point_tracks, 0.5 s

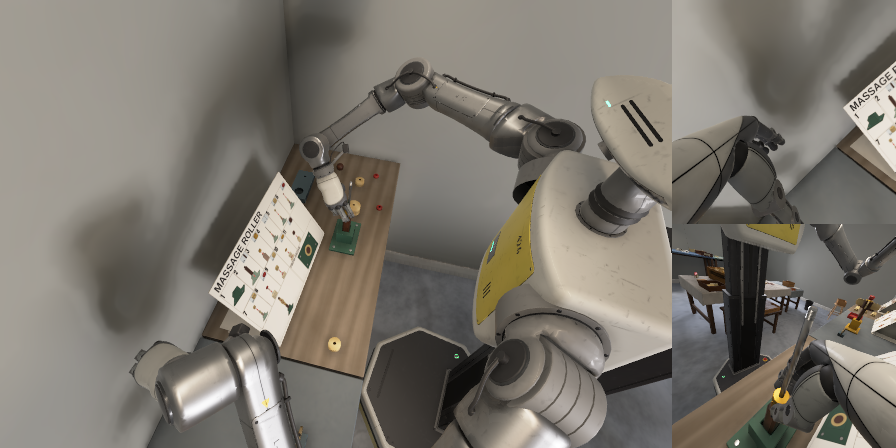R 37 -41 1074, 33 51 80, 18 79 -58, 19, tips 15 32 134, 26 67 135, 7 67 135, -11 47 60. L -267 267 591, -4 60 80, 92 34 -21, 104, tips 9 10 133, 25 -112 135, 7 -113 135, -11 -113 131. Base. Camera 982, 4 -60 -80
0: (334.2, 188.4, 0.979)
1: (345.3, 205.8, 1.085)
2: (347.6, 215.0, 1.063)
3: (0.015, 0.032, 0.134)
4: (0.026, 0.067, 0.135)
5: (0.007, 0.067, 0.135)
6: (-0.011, 0.047, 0.060)
10: (159.3, 353.7, 0.495)
11: (214.5, 388.3, 0.578)
12: (157.7, 358.0, 0.604)
13: (0.009, 0.010, 0.133)
14: (0.025, -0.112, 0.135)
15: (0.007, -0.113, 0.135)
16: (-0.011, -0.113, 0.131)
base: (0.000, 0.000, 0.000)

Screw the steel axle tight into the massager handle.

0: (341.3, 177.2, 1.007)
1: (349.9, 208.5, 1.079)
2: (343.8, 211.4, 1.071)
3: (0.016, 0.045, 0.131)
4: (0.025, 0.062, 0.134)
5: (0.007, 0.061, 0.133)
6: (-0.011, 0.046, 0.060)
10: (159.7, 353.3, 0.495)
11: (214.8, 388.0, 0.578)
12: (158.0, 357.7, 0.604)
